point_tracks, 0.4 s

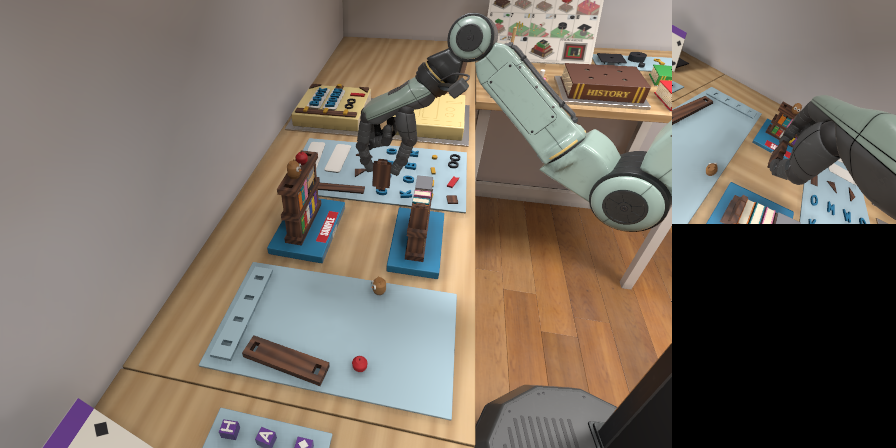R 87 -113 821, -4 85 53, -97 -16 19, 16, tips 20 30 148, 21 78 150, 8 54 76, -14 51 67. Camera 690, -3 -75 -66
0: (387.3, 100.4, 0.758)
1: (390.2, 164.7, 0.818)
2: (371.3, 162.1, 0.825)
3: (0.020, 0.030, 0.148)
4: (0.021, 0.078, 0.150)
5: (0.008, 0.054, 0.076)
6: (-0.014, 0.051, 0.067)

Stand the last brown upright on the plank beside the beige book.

0: (430.1, 82.6, 0.812)
1: (426.6, 143.6, 0.873)
2: (416.2, 142.4, 0.877)
3: (0.021, 0.043, 0.146)
4: (0.023, 0.065, 0.147)
